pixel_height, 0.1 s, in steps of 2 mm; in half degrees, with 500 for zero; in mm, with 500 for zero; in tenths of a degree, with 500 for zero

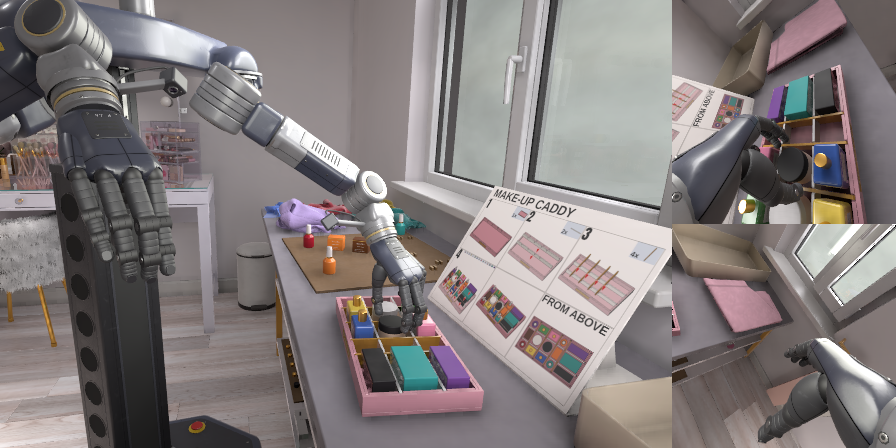R -196 131 411, 0 100 0, 68 0 -73, 96, tips 15 -12 123, 21 106 124, 4 106 125, -13 107 122, -28 104 102. L 111 344 714, 0 100 1, -59 -1 81, 61, tips 15 -9 124, 24 -85 125, 6 -84 126, -10 -41 64, -22 -40 58. Base. Camera 1143, 1 24 97, 100 -2 0

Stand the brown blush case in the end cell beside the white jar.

R137248506500500500500 L391300412500499500501t500500500i500500500m500500500r500500501l500500500 B500500500
